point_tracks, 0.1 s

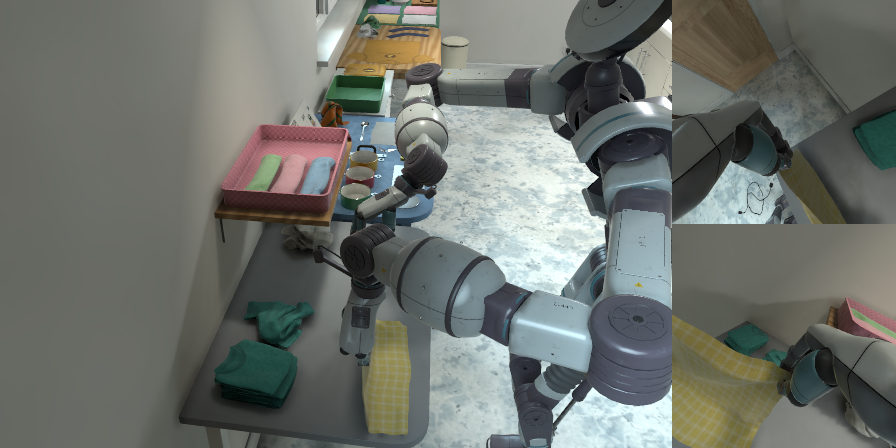R 94 62 1482, -6 92 38, -100 -4 -6, 0, tips 21 51 151, 30 69 153, 6 70 153. L 45 248 1185, 9 45 89, 12 -89 44, 0, tips 21 -51 154, 30 -63 155, 5 -62 154. Base. Camera 1892, -1 -83 -56
0: (375.6, 203.6, 1.436)
1: (375.2, 247.0, 1.483)
2: (367.6, 246.7, 1.482)
3: (0.021, 0.051, 0.151)
4: (0.030, 0.069, 0.153)
5: (0.006, 0.070, 0.153)
10: (353.5, 326.4, 1.078)
11: (357.4, 338.2, 1.189)
12: (356.4, 347.7, 1.181)
13: (0.021, -0.051, 0.154)
14: (0.030, -0.063, 0.155)
15: (0.005, -0.062, 0.154)
base: (0.000, 0.000, 0.000)

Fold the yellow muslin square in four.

0: (371.9, 208.1, 1.441)
1: (369.3, 250.6, 1.491)
2: (361.7, 250.0, 1.489)
3: (0.022, 0.054, 0.150)
4: (0.030, 0.067, 0.152)
10: (345.9, 330.2, 1.087)
11: (350.2, 341.7, 1.198)
12: (349.1, 351.1, 1.189)
13: (0.022, -0.064, 0.149)
14: (0.029, -0.053, 0.152)
15: (0.006, -0.060, 0.153)
